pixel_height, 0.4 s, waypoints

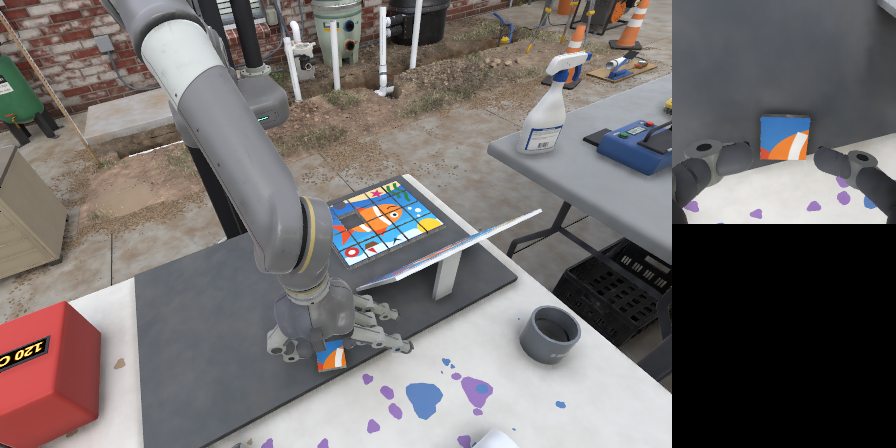R -58 543 271, 5 100 1, 99 -5 15, 50, tips 0 -38 159, 30 123 158, 0 35 161, -30 125 157. Base. Camera 590, -6 69 73, 100 8 0

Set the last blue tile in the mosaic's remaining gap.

R329347046500500500501t500500500i500501499m500500500r500500500
